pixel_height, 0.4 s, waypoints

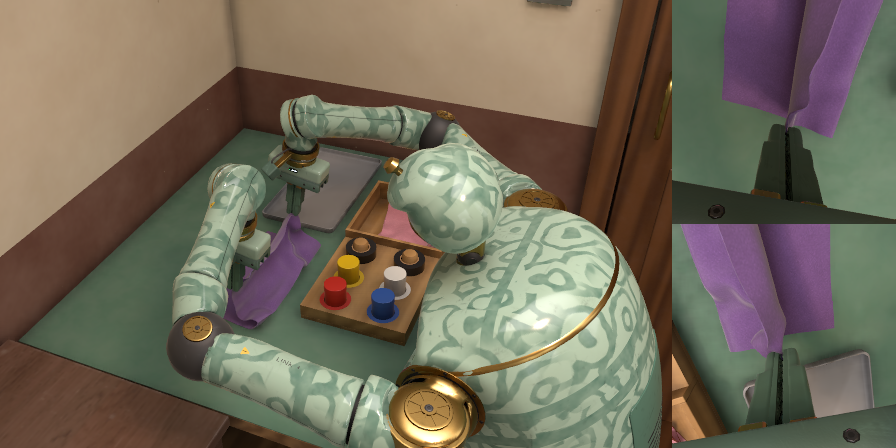R -106 864 1224, -15 99 5, -90 -16 41, 2. L -201 867 1005, -13 99 6, 90 14 -41, 2. Base. Camera 955, -2 59 80, 100 3 0

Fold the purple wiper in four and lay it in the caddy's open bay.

R277216055500497501498 L214287051501497501499 B500500501
